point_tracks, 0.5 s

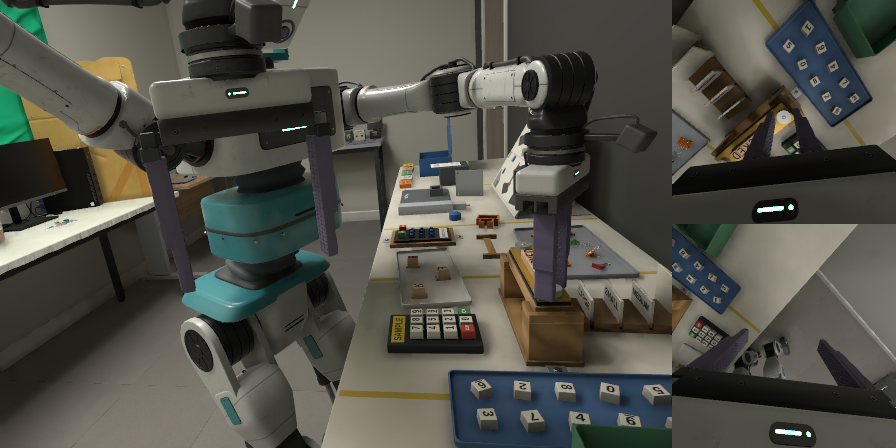R -72 33 400, 11 95 28, -92 21 -34, 128. L 288 81 555, 12 95 28, -69 28 -67, 34. Base. Camera 378, -12 -95 -29
0: (238.1, 130.9, 0.366)
1: (330.9, 239.8, 0.426)
2: (180.6, 276.5, 0.375)
10: (552.7, 196.4, 0.520)
11: (542.8, 291.3, 0.537)
12: (556.4, 275.8, 0.573)
base: (0.000, 0.000, 0.000)

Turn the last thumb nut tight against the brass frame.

10: (552.7, 196.6, 0.520)
11: (542.3, 286.7, 0.548)
12: (557.1, 280.4, 0.560)
